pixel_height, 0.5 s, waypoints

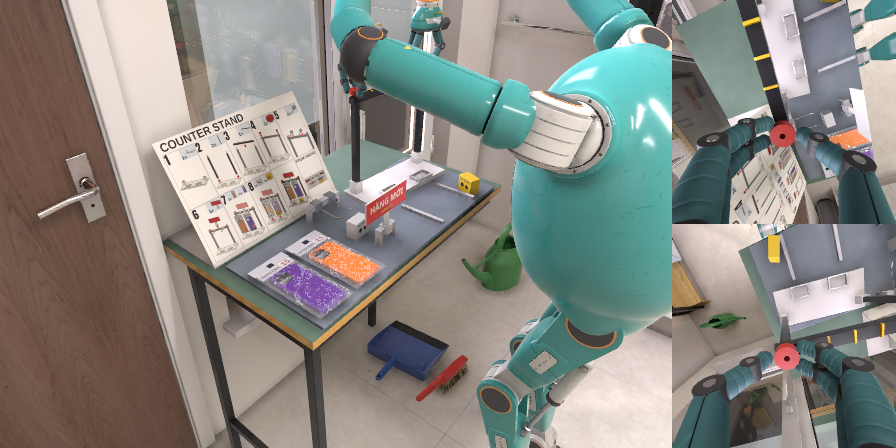R 223 403 1358, 0 100 0, -86 0 -52, 25, tips 0 -21 145, 12 22 146, -12 20 147. L 35 405 1186, 1 100 1, 42 1 -91, 26, tips 0 23 145, 12 -19 146, -12 -22 147. Base. Camera 713, -2 55 83, 100 3 0

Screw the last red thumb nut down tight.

R423063310500410500499t500500500i500500500m500500500 L355087309500396499503t500501500i500497500m500500500 B500500500
